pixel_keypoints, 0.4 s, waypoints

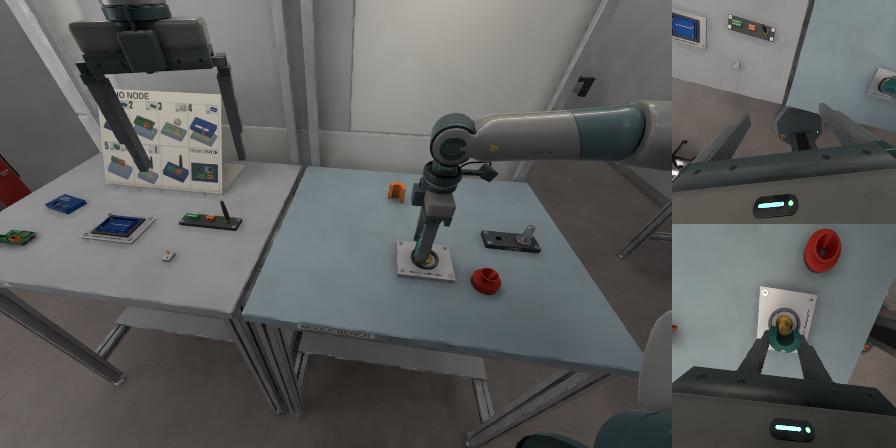R 197 50 632, 0 75 66, -15 65 -74, 49. L -217 -104 411, 0 75 67, 97 -16 19, 128. Camera 518, 0 -74 -67

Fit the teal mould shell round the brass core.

R595469503582517495584542511 L323263500407388500304405500
